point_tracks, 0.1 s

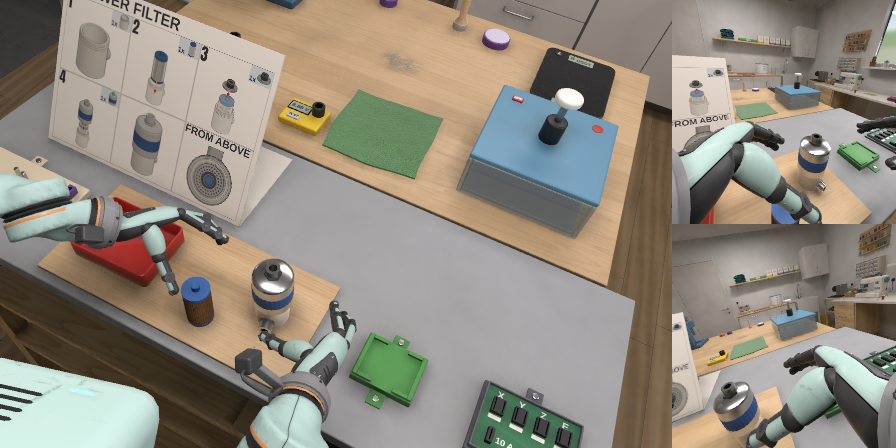R -44 127 705, -43 -29 85, 89 -30 35, 81, tips 13 -9 103, 18 88 104, 3 89 106. L -186 50 746, 57 75 34, -53 65 -55, 81, tips 13 10 104, 18 -88 105, 3 -88 105. Base. Camera 778, 10 -62 -78
0: (342.4, 371.7, 0.603)
1: (263.7, 337.2, 0.688)
2: (335.9, 308.7, 0.722)
3: (0.013, -0.009, 0.103)
4: (0.018, 0.088, 0.104)
5: (0.003, 0.089, 0.106)
10: (134.5, 192.1, 0.705)
11: (170.6, 287.3, 0.718)
12: (220.5, 235.7, 0.773)
13: (0.013, 0.010, 0.104)
14: (0.018, -0.088, 0.105)
15: (0.003, -0.088, 0.105)
base: (0.000, 0.000, 0.000)

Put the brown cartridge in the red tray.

0: (345.5, 372.0, 0.596)
1: (266.0, 336.7, 0.681)
2: (338.5, 308.4, 0.716)
3: (0.013, -0.009, 0.104)
4: (0.018, 0.088, 0.105)
10: (125.8, 209.4, 0.732)
11: (165.5, 299.7, 0.734)
12: (213.0, 248.3, 0.792)
15: (0.003, -0.089, 0.105)
